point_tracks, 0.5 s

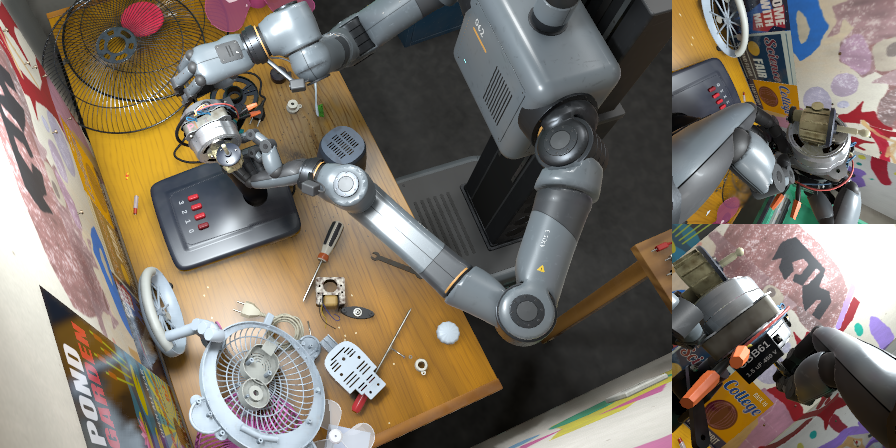R -256 -221 1153, -66 39 64, -63 18 -76, 0, tips 15 44 122, 24 50 124, 6 49 121, -14 43 56. L -173 -149 1149, -63 -77 -4, 66 -51 -55, 0, tips 18 -36 108, 24 -53 109, 6 -45 64, -14 -42 56. Base. Camera 1384, 4 -38 -93
0: (225.6, 57.9, 1.076)
1: (191.8, 95.5, 1.160)
2: (182.5, 95.9, 1.145)
3: (0.015, 0.044, 0.122)
4: (0.024, 0.050, 0.124)
5: (0.006, 0.049, 0.121)
6: (-0.014, 0.043, 0.056)
10: (279.2, 190.7, 1.154)
11: (238.3, 133.5, 1.144)
12: (231.7, 140.3, 1.155)
13: (0.018, -0.036, 0.108)
14: (0.024, -0.053, 0.109)
15: (0.006, -0.045, 0.064)
16: (-0.014, -0.042, 0.056)
base: (0.000, 0.000, 0.000)

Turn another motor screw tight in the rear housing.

0: (226.3, 58.0, 1.074)
1: (192.4, 95.6, 1.158)
2: (183.1, 96.1, 1.143)
3: (0.022, 0.072, 0.106)
4: (0.023, 0.032, 0.115)
5: (0.006, 0.041, 0.116)
6: (-0.013, 0.043, 0.057)
10: (284.6, 186.5, 1.155)
11: (238.5, 133.0, 1.139)
12: (232.6, 140.5, 1.155)
13: (0.018, -0.030, 0.108)
14: (0.025, -0.058, 0.109)
15: (0.006, -0.044, 0.065)
16: (-0.014, -0.041, 0.058)
